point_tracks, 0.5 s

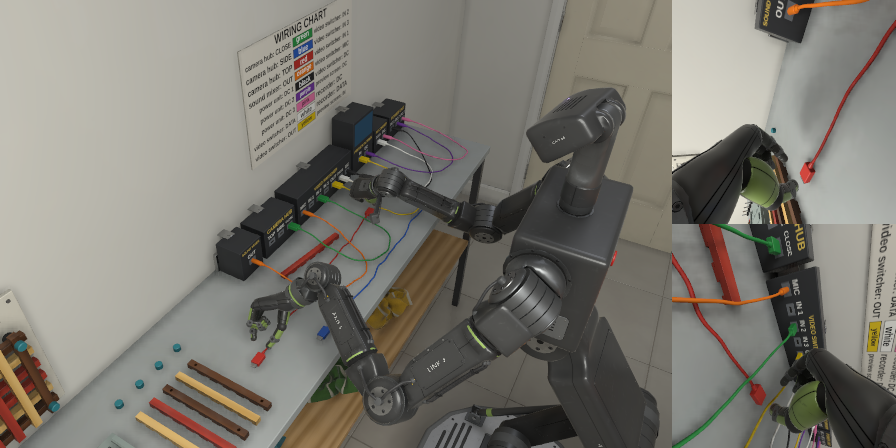R 98 -69 1724, 26 27 93, -91 -25 33, 16, tips 15 25 125, 15 69 125, 6 44 74, -10 40 66, -21 39 60. L -172 268 1302, -32 94 10, 84 33 -43, 16, tips 15 -25 124, 15 -69 126, 6 -43 74, -10 -40 66, -21 -40 60. Base. Camera 1911, -1 -78 -62
0: (358.1, 187.5, 1.613)
1: (372.2, 201.8, 1.718)
2: (361.3, 199.1, 1.730)
3: (0.015, 0.025, 0.125)
4: (0.015, 0.069, 0.125)
5: (0.006, 0.044, 0.074)
6: (-0.010, 0.040, 0.066)
7: (-0.021, 0.039, 0.060)
10: (276.8, 290.1, 1.290)
11: (267.1, 341.5, 1.294)
12: (254.9, 335.0, 1.310)
13: (0.015, -0.025, 0.124)
14: (0.015, -0.069, 0.126)
15: (0.006, -0.043, 0.074)
16: (-0.010, -0.040, 0.066)
17: (-0.021, -0.040, 0.060)
base: (0.000, 0.000, 0.000)

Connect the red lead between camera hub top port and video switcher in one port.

0: (357.7, 190.4, 1.623)
1: (372.3, 204.6, 1.727)
2: (361.7, 201.7, 1.740)
3: (0.015, 0.025, 0.124)
4: (0.015, 0.068, 0.125)
6: (-0.010, 0.039, 0.065)
7: (-0.021, 0.039, 0.059)
10: (273.7, 296.9, 1.290)
11: (265.1, 348.5, 1.294)
12: (252.7, 342.3, 1.308)
14: (0.015, -0.068, 0.125)
15: (0.006, -0.044, 0.074)
17: (-0.022, -0.039, 0.059)
